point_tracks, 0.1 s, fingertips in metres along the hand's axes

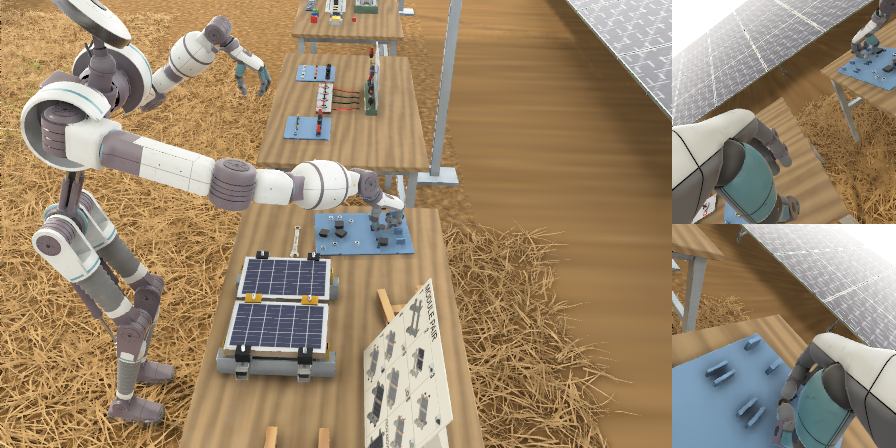R 172 18 2120, -1 83 56, 92 -22 34, 1, tips 24 42 133, 27 71 136, 8 55 80. L -318 -509 2404, -2 82 57, -100 -3 2, 40, tips 21 -28 153, 33 -89 155, 9 -88 155. Base. Camera 1232, 2 -83 -56
0: (388.3, 198.2, 2.053)
1: (383.4, 229.0, 2.117)
2: (388.8, 227.7, 2.124)
3 thumb: (0.024, 0.042, 0.133)
4 index: (0.027, 0.071, 0.136)
5 middle: (0.008, 0.055, 0.080)
10: (249.8, 59.1, 2.336)
11: (243.8, 89.4, 2.404)
12: (259.5, 89.9, 2.403)
13 thumb: (0.021, -0.028, 0.153)
14 index: (0.033, -0.089, 0.155)
15 middle: (0.009, -0.088, 0.155)
base: (0.000, 0.000, 0.000)

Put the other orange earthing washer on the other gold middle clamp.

0: (384.5, 195.0, 2.025)
1: (379.6, 226.3, 2.090)
2: (384.9, 225.0, 2.096)
3 thumb: (0.025, 0.048, 0.130)
4 index: (0.028, 0.065, 0.133)
5 middle: (0.008, 0.055, 0.079)
10: (249.7, 59.2, 2.336)
11: (243.8, 89.5, 2.404)
12: (259.4, 90.0, 2.403)
